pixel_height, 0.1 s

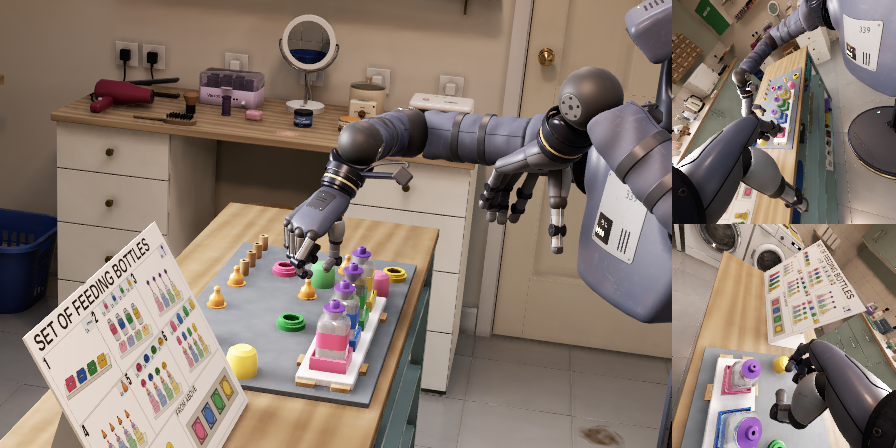R 14 629 1625, 0 100 1, -64 1 -76, 16, tips 17 25 106, 17 69 108, 6 43 74, -10 40 66, -21 39 59. L 285 442 1362, 0 100 0, 36 0 -93, 96, tips 15 12 123, 21 -106 124, 4 -106 125, -13 -107 122, -28 -104 102. Camera 784, 2 32 95, 100 -7 0

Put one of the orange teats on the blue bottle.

R312274155t499500500i500500500m500500500r500500500l500500500 L532228342
